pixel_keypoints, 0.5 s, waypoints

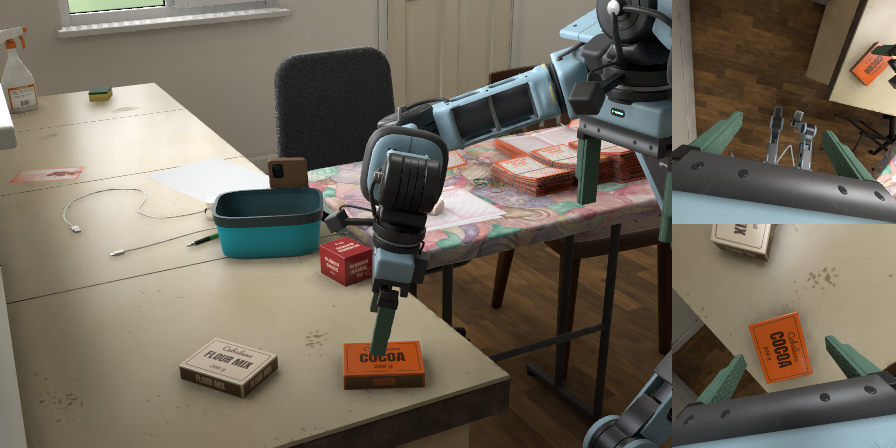R 58 138 1103, -17 92 36, 5 -36 93, 110. L 302 -15 833, 4 93 38, -41 -33 85, 110. Camera 1326, -4 -93 -38

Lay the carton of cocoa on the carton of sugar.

R562586512548738511543666510 L799308500
